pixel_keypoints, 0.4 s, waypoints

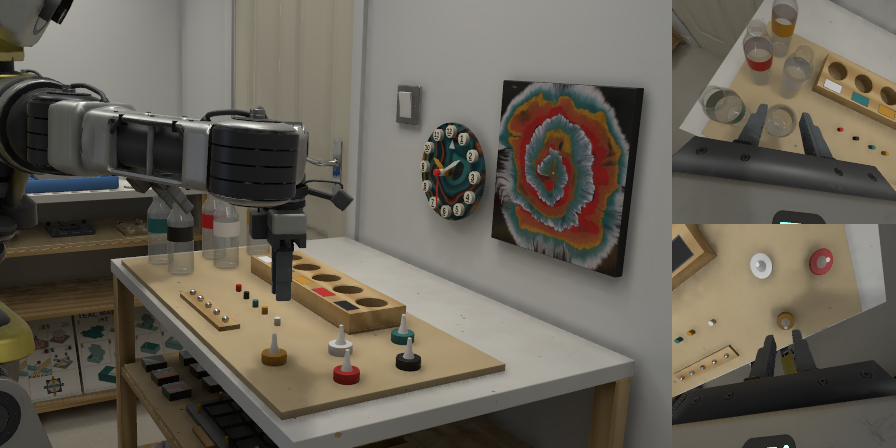R -79 93 1095, -3 98 21, 25 21 -94, 24. L -313 -40 1519, 45 67 59, 67 18 -72, 46. Base. Camera 448, 3 -98 -21

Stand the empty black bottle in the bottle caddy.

R447473500442588500447602500 L307404500349471505338466495 B500500500
